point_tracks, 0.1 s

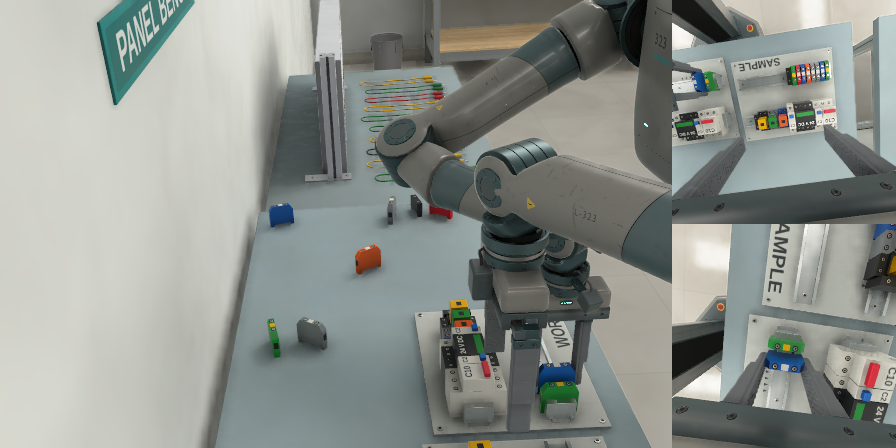R 339 235 1173, 6 88 47, -100 6 3, 55. L 198 181 882, 6 88 47, 0 47 -88, 128. Base. Camera 834, -6 -88 -47
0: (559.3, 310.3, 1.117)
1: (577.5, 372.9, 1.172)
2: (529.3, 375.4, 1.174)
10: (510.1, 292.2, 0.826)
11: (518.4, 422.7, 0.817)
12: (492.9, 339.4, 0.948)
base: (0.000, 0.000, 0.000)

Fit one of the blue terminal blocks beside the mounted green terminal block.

0: (560.4, 314.6, 1.115)
1: (575.3, 377.2, 1.171)
2: (533.4, 379.3, 1.172)
10: (510.2, 292.3, 0.825)
11: (518.5, 422.8, 0.817)
12: (493.0, 339.5, 0.947)
